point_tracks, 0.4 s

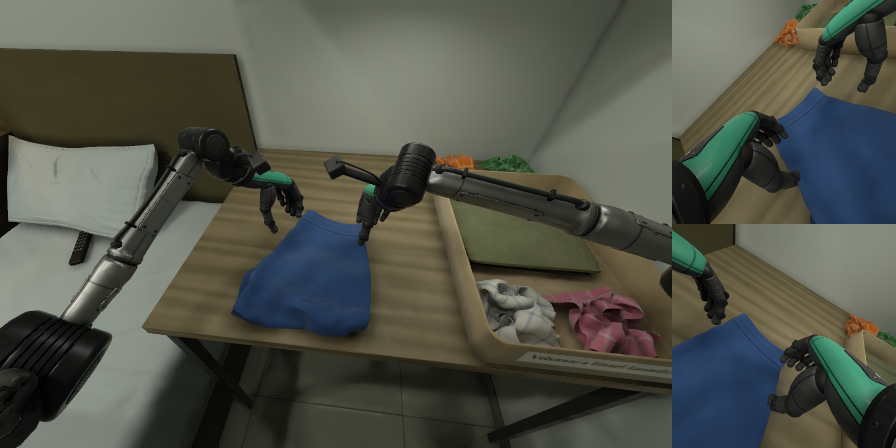R 55 10 552, -21 75 63, 10 -63 77, 53, tips 15 13 124, 21 81 125, 4 81 125, -13 82 121, -28 84 109. L -110 -10 573, 12 84 54, -58 50 -65, 53, tips 15 -13 124, 21 -81 125, 4 -81 125, -13 -82 122, -28 -84 109. Base. Head 0 35. Camera 1275, 0 -72 -70
0: (379.0, 179.2, 0.477)
1: (360.7, 239.4, 0.524)
2: (361.5, 217.1, 0.581)
3: (0.015, 0.013, 0.124)
4: (0.021, 0.081, 0.125)
5: (0.004, 0.081, 0.125)
6: (-0.013, 0.082, 0.121)
7: (-0.028, 0.084, 0.109)
10: (270.7, 165.9, 0.508)
11: (272.2, 226.7, 0.549)
12: (295.8, 210.4, 0.596)
13: (0.015, -0.013, 0.124)
14: (0.021, -0.081, 0.125)
15: (0.004, -0.081, 0.125)
16: (-0.013, -0.082, 0.122)
17: (-0.028, -0.084, 0.109)
base: (0.000, 0.000, 0.000)
head: (0.001, 0.618)

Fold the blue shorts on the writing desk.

0: (379.3, 172.6, 0.534)
1: (362.4, 227.4, 0.581)
2: (363.1, 208.0, 0.638)
3: (0.015, 0.012, 0.124)
4: (0.021, 0.081, 0.126)
5: (0.004, 0.082, 0.125)
7: (-0.028, 0.083, 0.109)
10: (295.1, 158.2, 0.577)
11: (295.0, 212.7, 0.617)
12: (314.5, 199.0, 0.665)
13: (0.015, -0.012, 0.124)
